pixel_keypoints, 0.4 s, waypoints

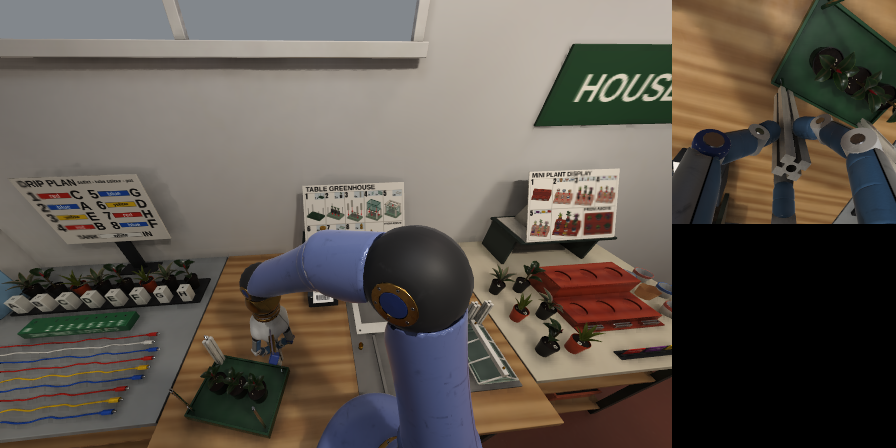R -162 314 590, -5 80 60, -98 -14 11, 15, tips 0 -12 146, 15 8 146, -15 8 146. Base. Camera 805, 0 -81 -58

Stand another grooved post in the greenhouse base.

R437656565444693556438690553t501504498i478495488m521496489
